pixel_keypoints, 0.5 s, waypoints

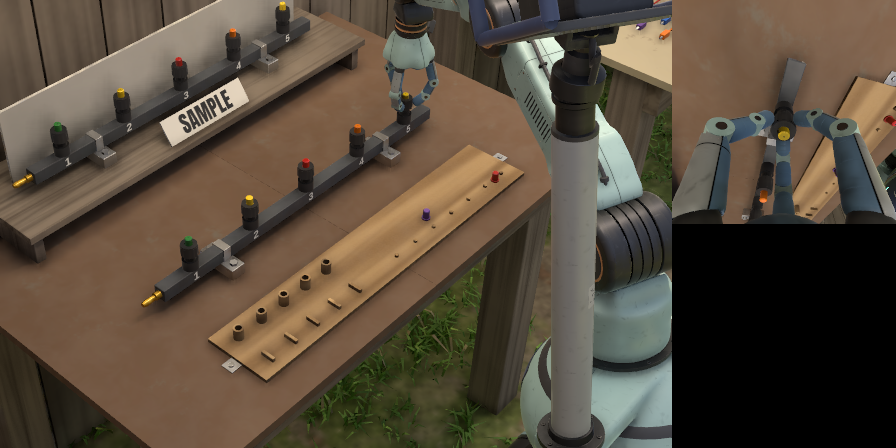R 133 -238 2135, -2 76 65, 54 56 -63, 27, tips 0 -21 146, 18 11 146, -20 10 146. Base. Camera 2109, 2 -76 -65

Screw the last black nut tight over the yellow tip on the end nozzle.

R572233500555311495581315505t500499500i504502500m498501500 B500500500
